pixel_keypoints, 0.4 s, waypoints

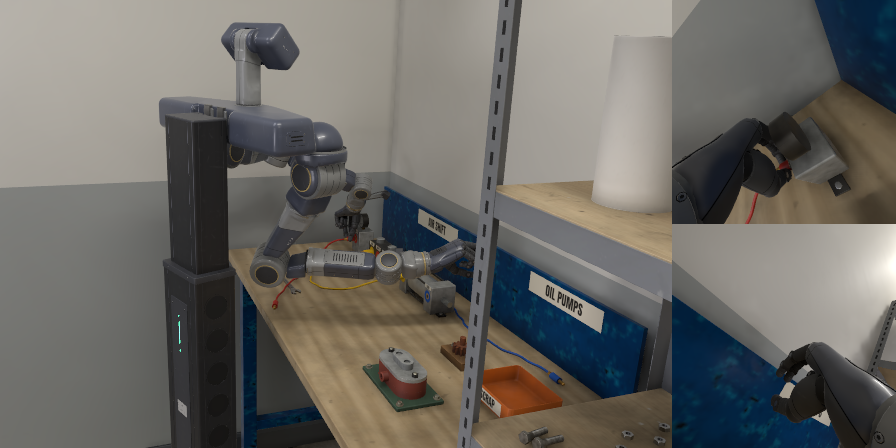R 363 111 1701, 85 48 22, 52 -83 -19, 26, tips 15 27 124, 24 68 125, 7 68 125, -10 40 66, -21 39 60. L 51 44 2341, -4 96 28, 35 28 -89, 8, tips 8 -33 123, 23 -55 124, 6 -56 126, -10 -43 56, -22 -42 51. Base. Camera 745, 3 -96 -28

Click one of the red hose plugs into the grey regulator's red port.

R603531500637573500645555501t499500500m500499500r500500500l501500499 L516468499516518501514516497t514452470i496522488m497526483r500500499l500500500 B501500499
